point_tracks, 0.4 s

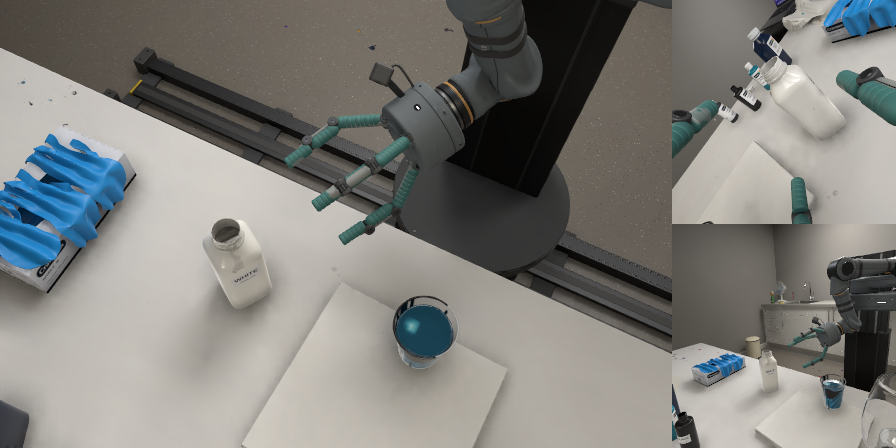R -28 -25 796, -82 58 1, -52 -74 42, 128. Camera 835, -2 -48 -88
0: (390.6, 148.5, 0.795)
1: (343.7, 247.4, 0.765)
2: (284.9, 162.3, 0.828)

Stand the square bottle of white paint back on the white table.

done
